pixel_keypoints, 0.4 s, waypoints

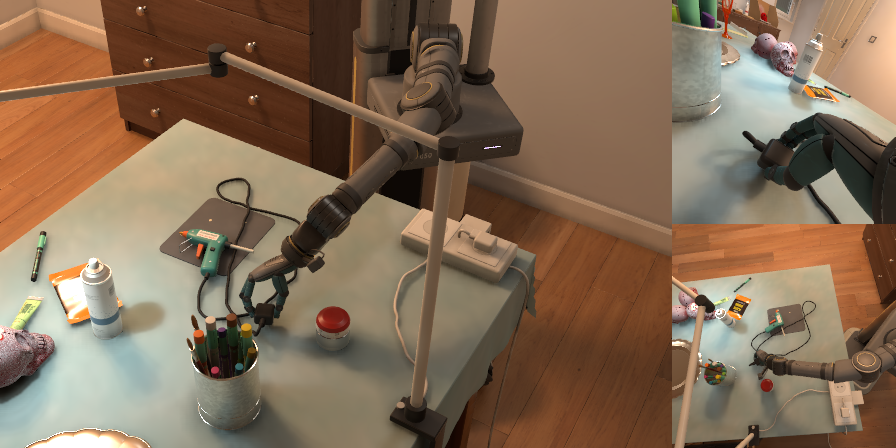R -131 161 1586, -6 95 29, -99 -9 8, 29, tips 12 19 104, 19 60 105, 5 61 104. Camera 1188, 2 -76 -65

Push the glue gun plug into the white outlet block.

R438513491444608491426605490t506546472i497465483m500482493
